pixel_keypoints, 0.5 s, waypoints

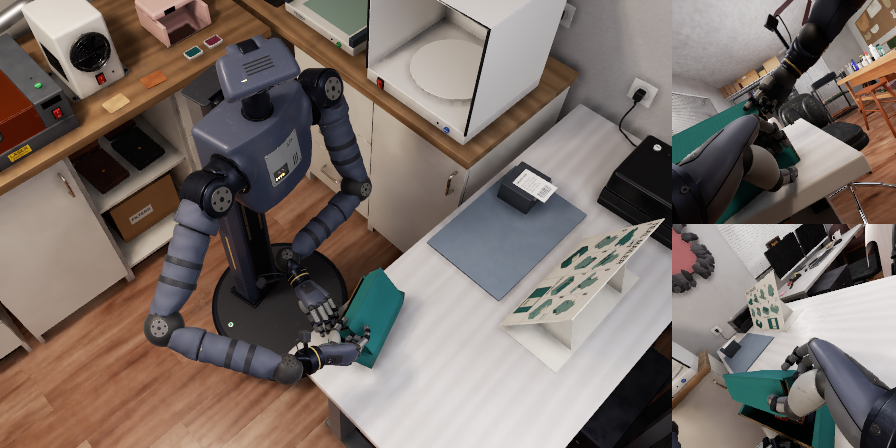R 49 261 1602, 33 -54 77, 93 32 -17, 26, tips 17 18 124, 16 75 125, 6 43 74, -10 40 66, -22 40 59. L -43 291 1718, 33 92 20, -43 -5 90, 30, tips 15 -24 125, 21 -69 125, 4 -70 125, -12 -69 121, -27 -72 109. Base. Camera 2418, -1 -57 -82

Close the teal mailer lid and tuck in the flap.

R501698504510646504524653503t493507499i499500500m500500501r500500500l500500500 L469597500481654498487658502t500500500m500500500r499500500l500500500
